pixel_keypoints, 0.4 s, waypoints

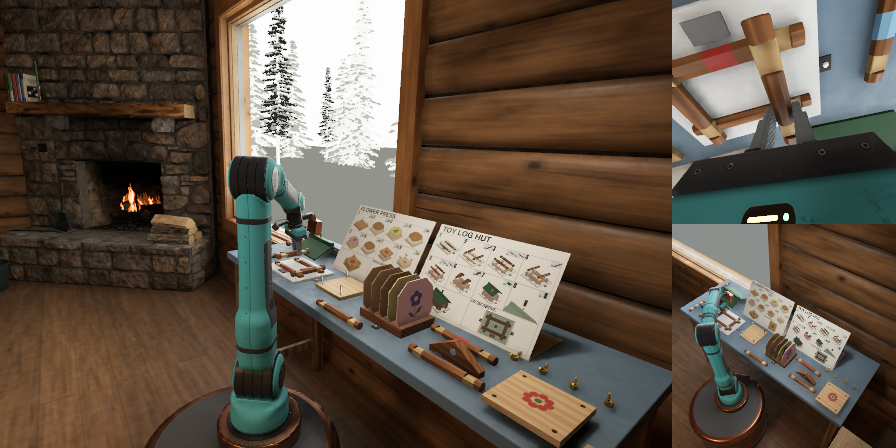R -167 120 1658, 4 92 38, -58 -29 76, 23. Base. Camera 540, 3 -98 -21

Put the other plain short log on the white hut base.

R456506509458544515456541504
